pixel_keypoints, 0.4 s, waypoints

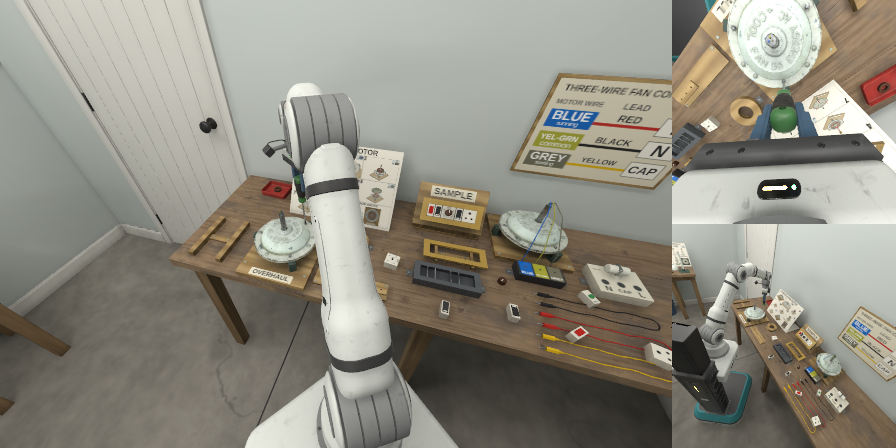R -114 -128 852, -1 73 69, -63 -54 56, 31. Base. Head -35 43. Camera 706, 0 -74 -68

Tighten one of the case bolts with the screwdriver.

R461391507463447505466437506 B500500500
